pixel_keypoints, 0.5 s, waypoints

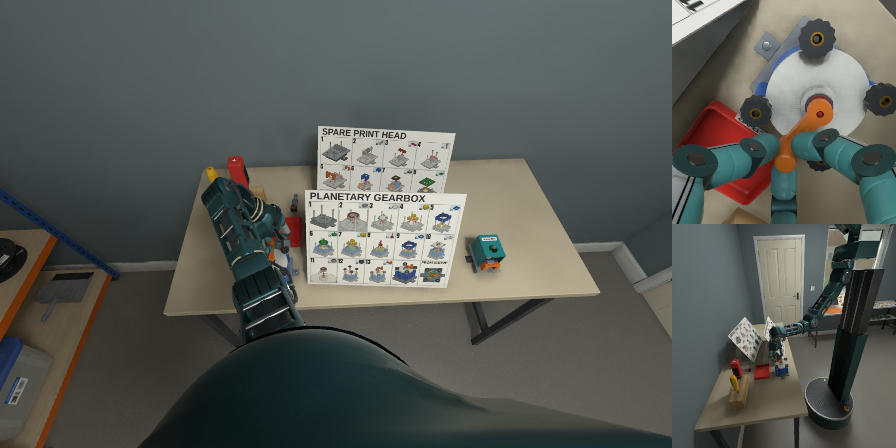R -182 54 855, -1 55 84, -98 17 -12, 11, tips 0 -13 153, 13 7 152, -12 7 153. Base. Camera 861, 0 -57 -82

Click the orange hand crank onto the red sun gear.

R429493499440526499433528500t500501499i497498498m503498498 B500500500
